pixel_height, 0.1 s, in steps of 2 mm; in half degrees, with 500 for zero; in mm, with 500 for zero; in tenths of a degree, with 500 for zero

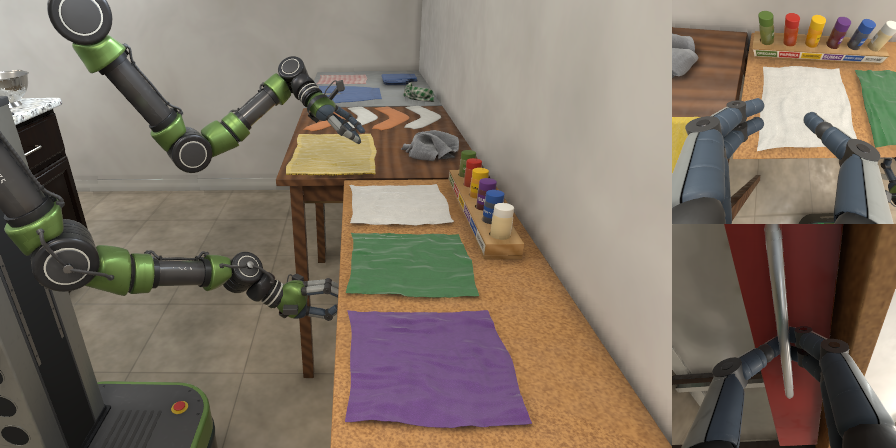R 5 638 894, 100 0 -4, 0 -100 1, 0, tips 0 -5 143, 12 2 145, -12 3 144. L 45 379 1275, 76 64 -8, -10 0 -99, 44, tips 0 31 146, 12 -30 147, -12 -30 147. Base. Camera 1369, -1 45 89, 100 2 0

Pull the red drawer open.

R340299366500500500500t500522486i500483490m500485492 L355134495500500500499i500500500m500500500 B500500500
